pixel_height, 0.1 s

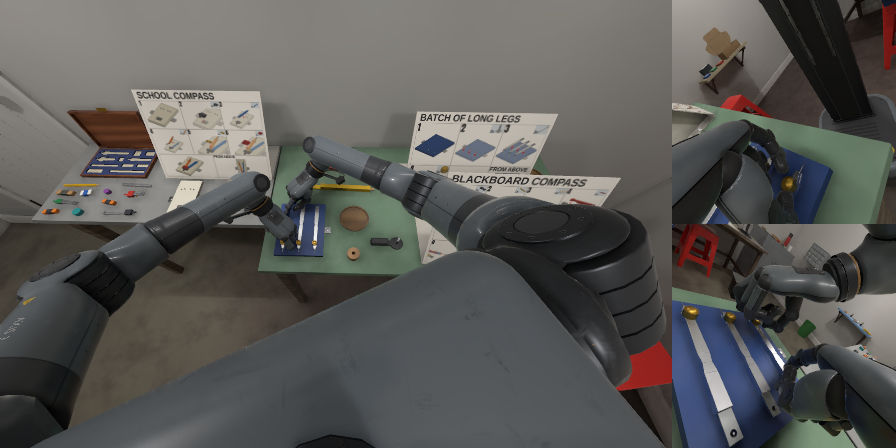R -126 675 442, -12 99 -8, -84 -14 -52, 0, tips 35 77 94, 30 110 121, 6 40 65, -13 38 59. L -168 670 300, -1 100 0, -84 -1 54, 9, tips 17 -28 108, 26 -64 109, 6 -43 75, -13 -40 66. Base. Head -24 61. Camera 696, 0 88 48, 100 0 0

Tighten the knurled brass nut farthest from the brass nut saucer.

R300205019500500499500t500500500i501497502m500499500r500500500 L283240024501449500499t500500500i500500500m500500500r500500500 B500500500
